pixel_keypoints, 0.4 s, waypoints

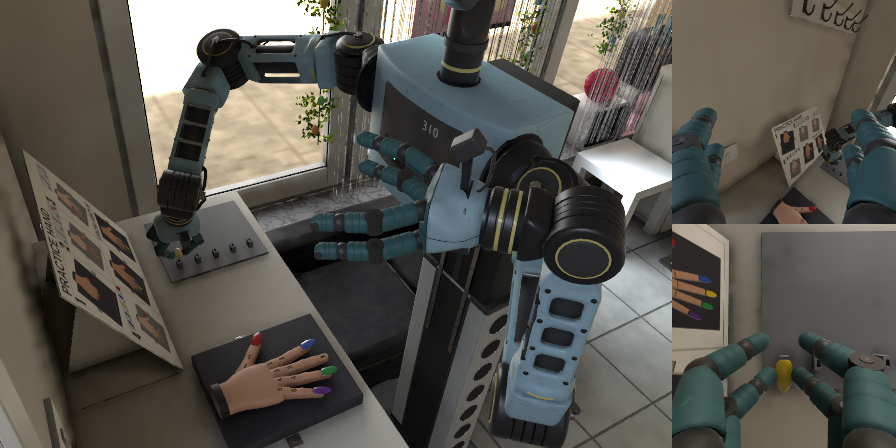R -333 43 1243, -26 46 85, 87 -27 41, 24, tips 19 -20 131, 19 20 131, -19 14 132, -19 -14 132. L 14 -31 595, -94 -18 29, 34 -66 67, 112, tips 19 66 131, 19 -66 131, -19 -66 131, -19 66 131. Base. Camera 1804, 6 -77 -63

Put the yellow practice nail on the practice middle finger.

R341480492331525494348517492m500494498r500506498 L633485499 B500500501
